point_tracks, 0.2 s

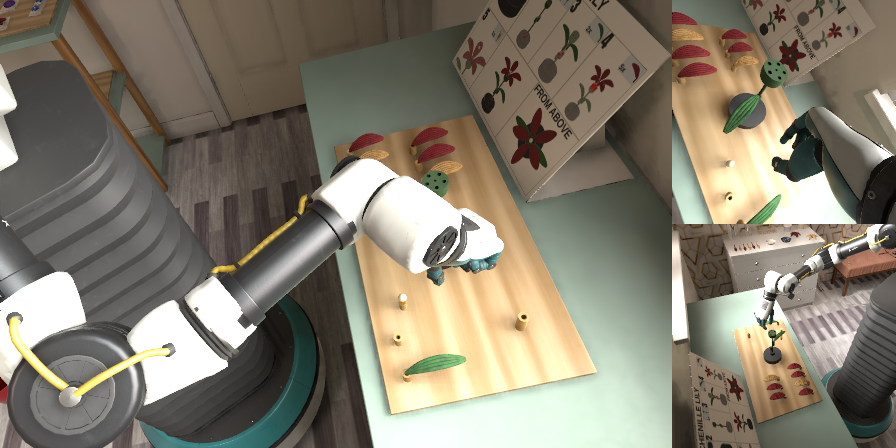R 153 60 653, 7 64 77, 73 -56 40, 12, tips 15 28 124, 15 66 125, 6 44 74, -10 40 66, -21 39 59. Base. Camera 712, -16 -57 -80
0: (458.5, 209.0, 0.561)
1: (439.6, 274.3, 0.646)
2: (454.7, 260.3, 0.659)
3: (0.015, 0.028, 0.124)
4: (0.015, 0.066, 0.125)
5: (0.006, 0.044, 0.074)
6: (-0.010, 0.040, 0.066)
7: (-0.021, 0.039, 0.059)
base: (0.000, 0.000, 0.000)

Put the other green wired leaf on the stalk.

0: (458.6, 226.0, 0.559)
1: (443.3, 289.8, 0.643)
2: (454.3, 273.0, 0.658)
5: (0.006, 0.043, 0.074)
7: (-0.021, 0.039, 0.060)
